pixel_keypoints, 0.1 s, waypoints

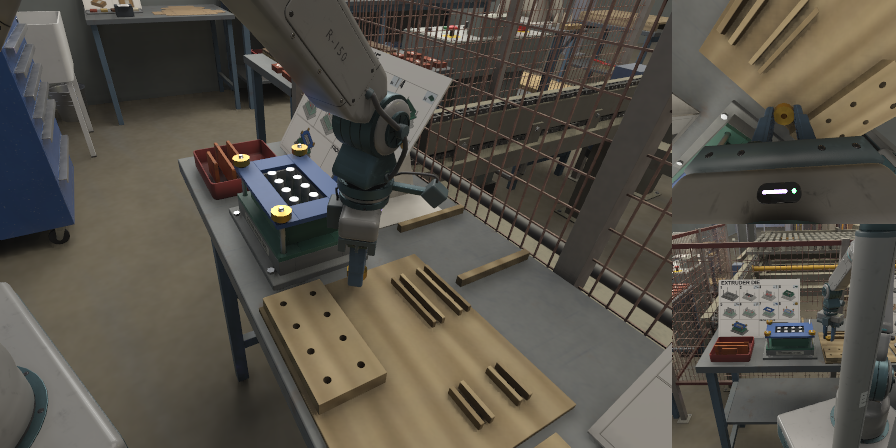R 31 66 578, -4 82 57, -17 56 -81, 27. Base. Camera 427, 3 -82 -57

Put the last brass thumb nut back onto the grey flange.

R523369445515480447517503456 B500500500
